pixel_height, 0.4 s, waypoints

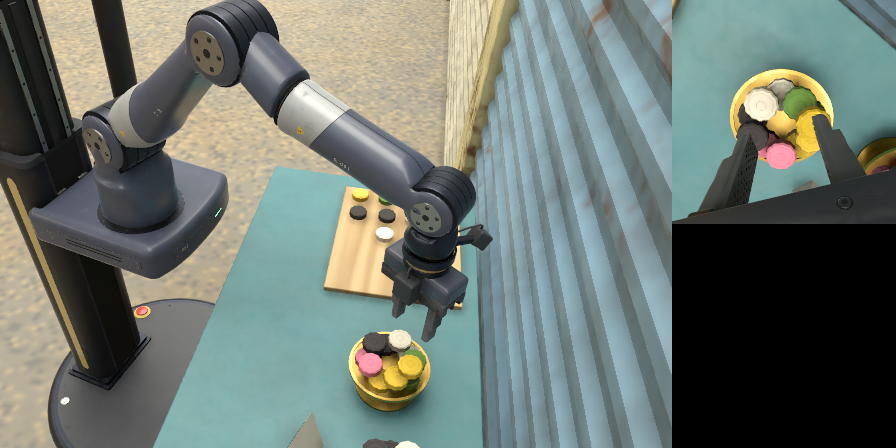R 148 639 528, 0 100 0, 68 0 -73, 47. Base. Camera 792, 3 65 75, 100 -5 0

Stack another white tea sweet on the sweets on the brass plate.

R400262126500525501500 B500500500
